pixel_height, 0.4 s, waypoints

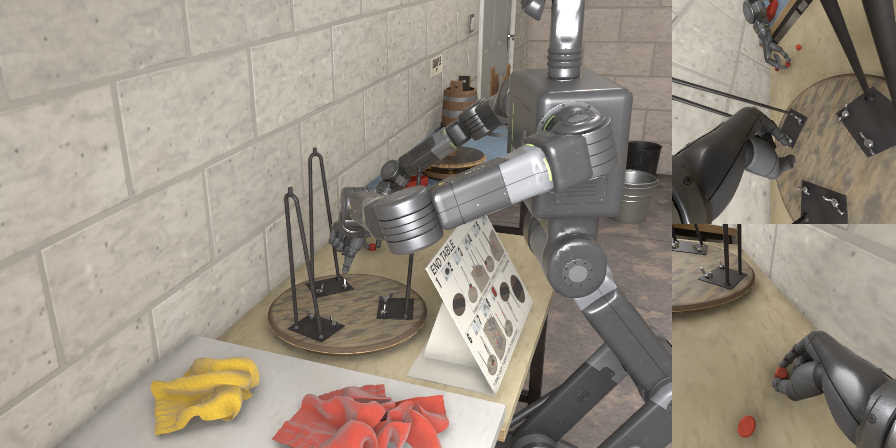R 76 799 1841, 10 93 -36, -96 0 -26, 7, tips 15 32 125, 15 65 126, 7 44 74, -9 40 66, -21 39 59. L -3 676 1442, -27 96 3, -7 1 -100, 7, tips 15 -31 124, 15 -62 125, 6 -43 75, -10 -40 66, -21 -39 59. Base. Camera 818, -2 37 93, 100 4 0

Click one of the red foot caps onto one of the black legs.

R372243019500500500493t502523491i504477491m500500495r500500496l501500497 L346264142500501501501t500500500i500499500m500500500r499500500l499499499 B500500500
